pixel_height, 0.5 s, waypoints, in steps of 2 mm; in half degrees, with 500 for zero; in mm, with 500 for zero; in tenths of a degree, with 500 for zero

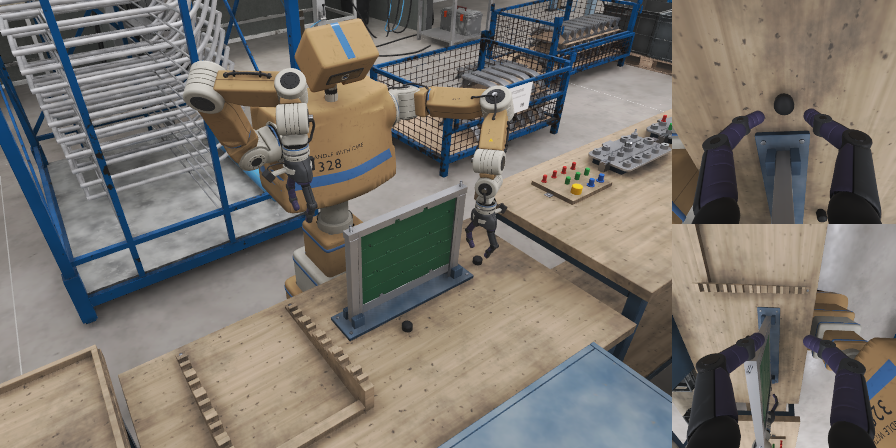R -113 652 996, 0 100 0, -53 0 85, 45, tips 0 -31 146, 0 31 146. L 406 979 1237, 0 100 0, 53 0 -85, 46, tips 0 32 146, 0 -31 147. Base. Camera 1779, -3 57 82, 100 5 0

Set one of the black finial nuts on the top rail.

R301210563501499501501t500500500i500500500 L478254387500500500489t500495500i500505500 B500501500
